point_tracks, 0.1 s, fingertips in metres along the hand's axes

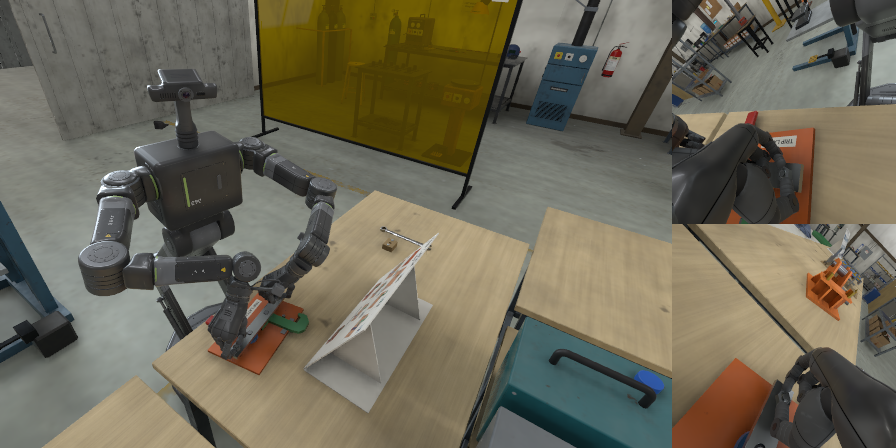R -260 324 907, -5 83 56, -34 51 -79, 5, tips 17 32 106, 19 60 108, 6 45 63, -10 42 56, -22 41 51. L -179 229 1057, -6 83 56, 98 -5 17, 5, tips 18 -32 107, 19 -60 108, 7 -45 63, -10 -42 56, -22 -41 51. Base. Camera 818, 6 -83 -56
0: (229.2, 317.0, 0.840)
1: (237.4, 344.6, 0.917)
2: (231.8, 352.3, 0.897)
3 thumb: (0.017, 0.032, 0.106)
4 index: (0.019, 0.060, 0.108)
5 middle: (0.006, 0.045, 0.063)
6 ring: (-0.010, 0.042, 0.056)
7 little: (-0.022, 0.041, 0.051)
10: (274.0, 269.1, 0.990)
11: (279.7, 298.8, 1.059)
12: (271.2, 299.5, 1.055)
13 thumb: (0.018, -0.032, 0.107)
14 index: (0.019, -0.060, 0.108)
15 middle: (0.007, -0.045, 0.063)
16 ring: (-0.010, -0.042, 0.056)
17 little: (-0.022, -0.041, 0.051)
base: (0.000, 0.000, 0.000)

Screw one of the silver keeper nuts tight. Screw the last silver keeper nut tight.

0: (230.1, 316.8, 0.841)
1: (237.7, 345.5, 0.915)
2: (232.4, 351.2, 0.900)
3 thumb: (0.018, 0.037, 0.104)
4 index: (0.020, 0.053, 0.105)
7 little: (-0.022, 0.042, 0.051)
10: (273.8, 268.8, 0.991)
11: (278.8, 299.1, 1.058)
12: (272.1, 298.9, 1.057)
13 thumb: (0.018, -0.038, 0.104)
14 index: (0.020, -0.054, 0.105)
16 ring: (-0.011, -0.042, 0.056)
17 little: (-0.021, -0.041, 0.052)
